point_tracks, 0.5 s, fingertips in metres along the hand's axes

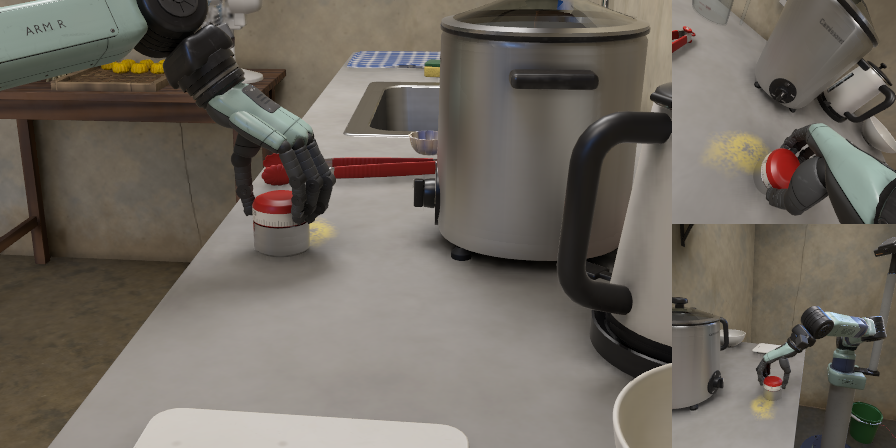R -61 -21 953, 1 94 34, 98 6 -19, 54, tips 16 14 124, 21 82 125, 4 82 125, -13 74 122, -28 77 110. Camera 1254, -1 -94 -33
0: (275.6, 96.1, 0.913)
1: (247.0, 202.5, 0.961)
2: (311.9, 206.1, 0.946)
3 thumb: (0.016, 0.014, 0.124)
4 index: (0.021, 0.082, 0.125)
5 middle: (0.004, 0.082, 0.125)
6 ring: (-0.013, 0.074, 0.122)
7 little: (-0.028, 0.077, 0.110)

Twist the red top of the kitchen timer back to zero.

0: (274.2, 107.6, 0.916)
1: (255.8, 221.3, 0.937)
2: (297.4, 209.6, 0.975)
3 thumb: (0.019, 0.057, 0.111)
4 index: (0.020, 0.057, 0.121)
5 middle: (0.005, 0.067, 0.122)
6 ring: (-0.013, 0.070, 0.121)
